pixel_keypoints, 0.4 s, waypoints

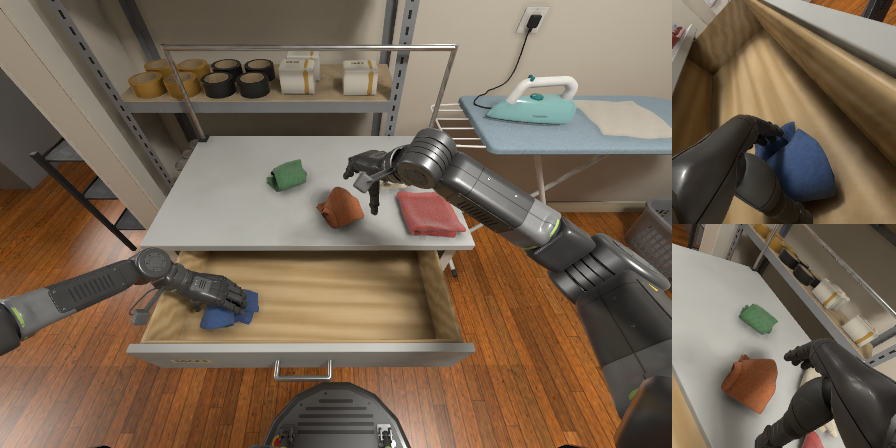R 58 -76 615, -9 51 86, -49 -77 40, 96, tips 16 -12 123, 21 104 125, 4 106 125, -13 107 121, -28 104 103. L -315 231 715, -6 63 77, -100 -4 -4, 96, tips 15 12 123, 21 -105 124, 4 -105 126, -13 -106 121, -28 -103 103. Base. Head 0 49. Camera 1387, 0 -63 -77

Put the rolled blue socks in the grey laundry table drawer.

R534393500t500500500i500502500m500500500r500500500l500501500 L359536313354587327406572351t500500501i500500500m500499499r501500501l500499499 B500500500
